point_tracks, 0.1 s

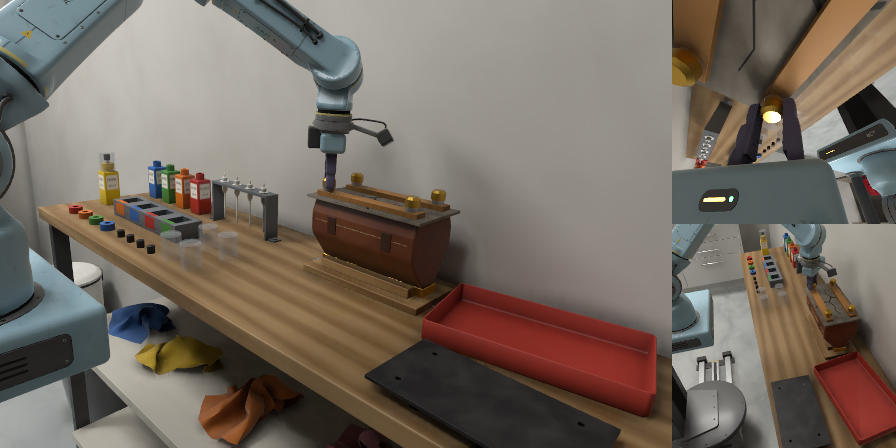R -11 -77 846, -6 95 29, 8 30 -95, 24. Base. Camera 350, 5 -96 -28
0: (333.1, 111.5, 0.811)
1: (328.2, 177.5, 0.867)
2: (329.8, 182.6, 0.825)
base: (0.000, 0.000, 0.000)

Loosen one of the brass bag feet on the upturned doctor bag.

0: (334.9, 111.5, 0.813)
1: (329.0, 178.8, 0.857)
2: (333.0, 181.1, 0.839)
